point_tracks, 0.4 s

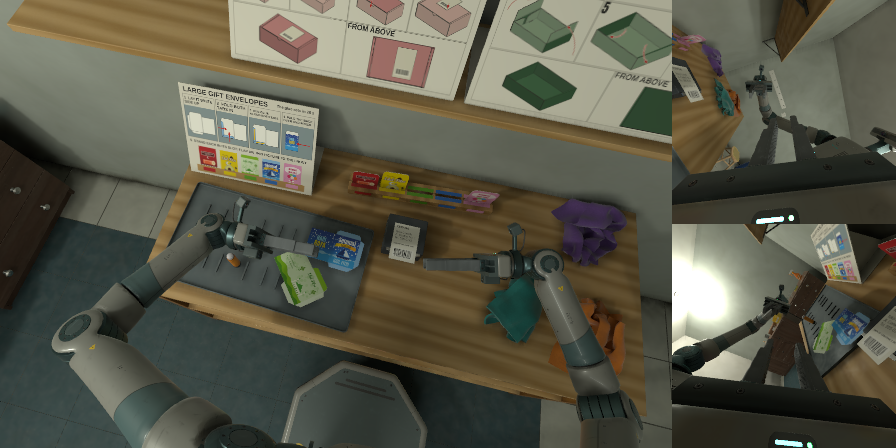R 225 97 896, -100 1 10, 10 3 99, 39. L -57 61 859, 95 17 -25, -21 -23 -95, 24. Base. Camera 1131, 1 -36 -93
0: (480.3, 263.3, 0.884)
1: (430.7, 264.2, 0.867)
2: (426.9, 262.4, 0.926)
10: (263.3, 240.0, 0.889)
11: (307.8, 247.9, 0.838)
12: (312.9, 250.9, 0.880)
base: (0.000, 0.000, 0.000)

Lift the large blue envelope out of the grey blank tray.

0: (480.5, 263.5, 0.884)
1: (430.9, 264.4, 0.866)
2: (427.1, 262.5, 0.926)
10: (263.4, 240.1, 0.889)
11: (307.9, 247.9, 0.838)
12: (313.1, 251.0, 0.880)
base: (-0.006, 0.024, 0.216)
